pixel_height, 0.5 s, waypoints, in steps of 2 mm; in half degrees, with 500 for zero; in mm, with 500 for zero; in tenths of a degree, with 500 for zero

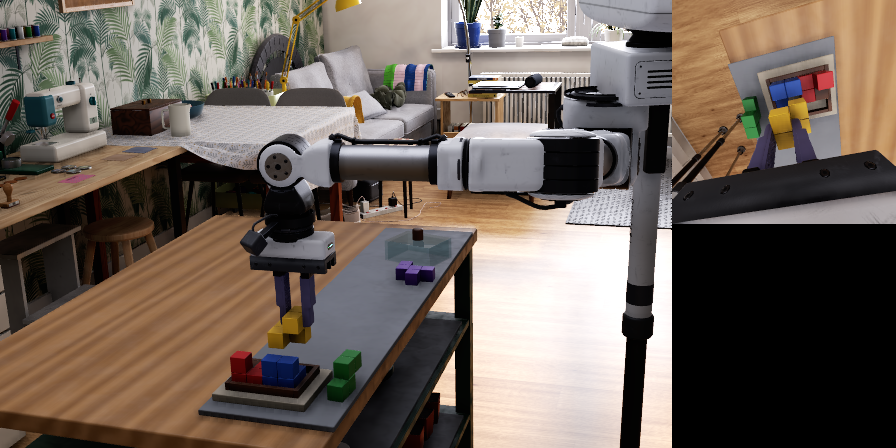R -76 479 1228, 1 100 0, -94 1 33, 22. Base. Camera 1466, -1 27 96, 100 4 0

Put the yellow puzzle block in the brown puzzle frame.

R296326486500500500490 B500500500
